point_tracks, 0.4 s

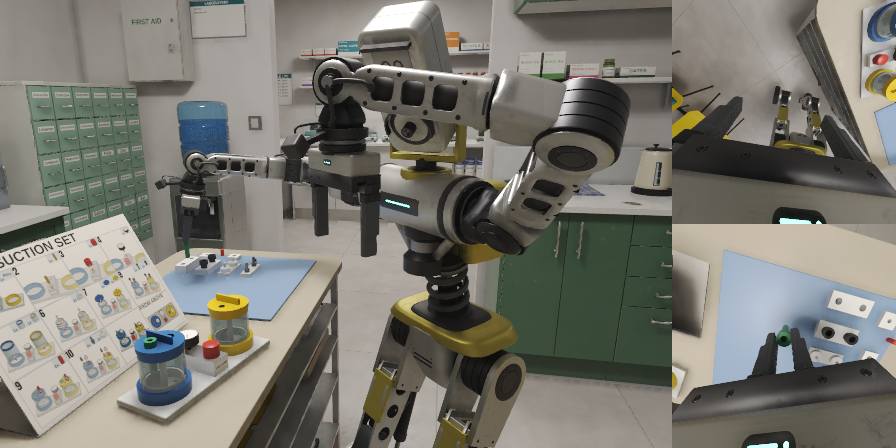R -421 32 1350, -18 96 20, -27 -24 93, 20. L 10 18 677, 1 97 25, -53 -21 82, 110. Base. Camera 520, -1 -97 -25
0: (190.5, 192.7, 1.326)
1: (185.0, 236.3, 1.332)
2: (185.3, 232.5, 1.369)
10: (341.5, 150.0, 0.647)
11: (319.0, 226.0, 0.731)
12: (369.8, 247.1, 0.624)
base: (0.000, 0.000, 0.000)

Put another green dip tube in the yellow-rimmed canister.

0: (196.3, 191.6, 1.236)
1: (191.6, 237.8, 1.246)
2: (190.1, 235.9, 1.264)
10: (341.5, 150.0, 0.647)
11: (318.9, 226.0, 0.731)
12: (369.8, 247.1, 0.624)
